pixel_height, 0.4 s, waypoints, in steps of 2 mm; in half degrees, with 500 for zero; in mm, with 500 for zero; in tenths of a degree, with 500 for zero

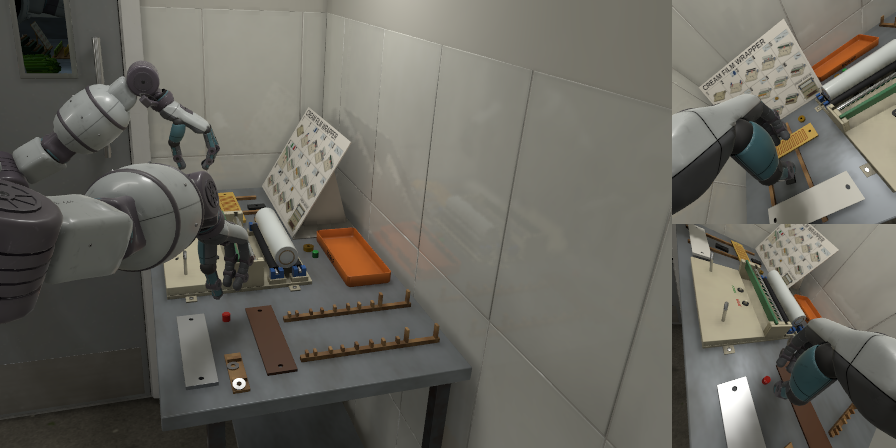R -190 586 1051, 1 100 0, 47 0 88, 26, tips 21 35 153, 34 81 155, 9 81 154. L -362 505 1575, 0 100 0, -95 0 -30, 41, tips 21 -28 153, 33 -89 154, 9 -89 154. Base. Camera 1476, 2 39 92, 100 -5 0

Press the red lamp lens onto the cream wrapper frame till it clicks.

R224302421500500500501t500499500i500500500m500500500 L193162485500500500499t500500500i500501500 B500500500
